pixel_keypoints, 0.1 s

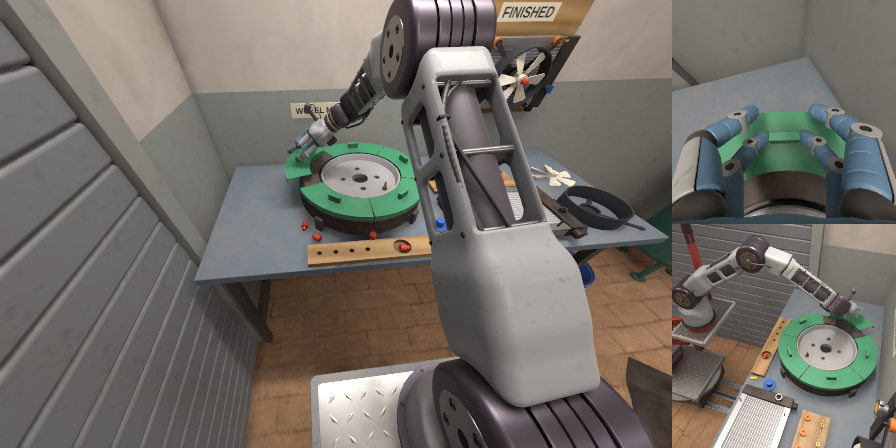R -131 -259 779, -76 33 56, 21 -70 68, 56, tips 18 -36 147, 18 36 146, -18 25 151, -18 -25 150. Base. Camera 551, 0 -69 -72

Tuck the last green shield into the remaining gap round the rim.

R492360498462398495470380504t500500500i500500500m500479494r500520495 B500500500
